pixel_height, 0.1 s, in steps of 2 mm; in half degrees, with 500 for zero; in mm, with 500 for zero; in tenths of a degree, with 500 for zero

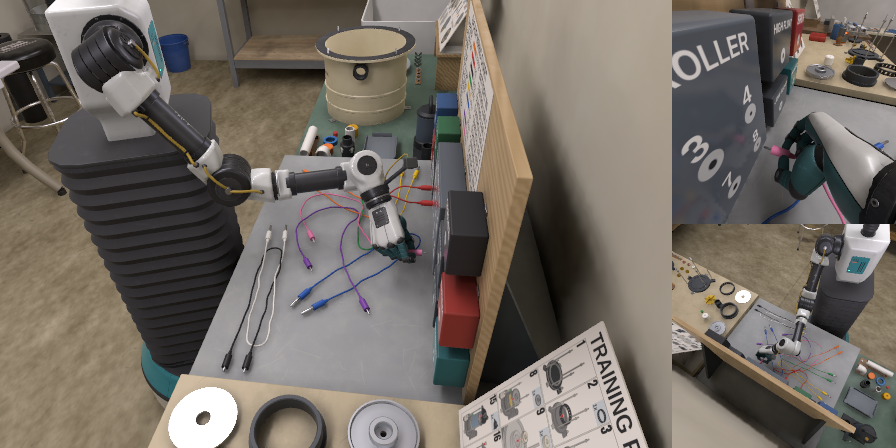R 136 730 751, 53 84 -9, -15 -1 -99, 1, tips 16 35 106, 18 57 108, 7 45 62, -11 43 56, -22 42 51. Base. Camera 1583, -3 64 77, 100 5 0

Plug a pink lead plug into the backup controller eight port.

R412255427500500500499t502511495i502488493m500500500r500500500l501499500 B500500500
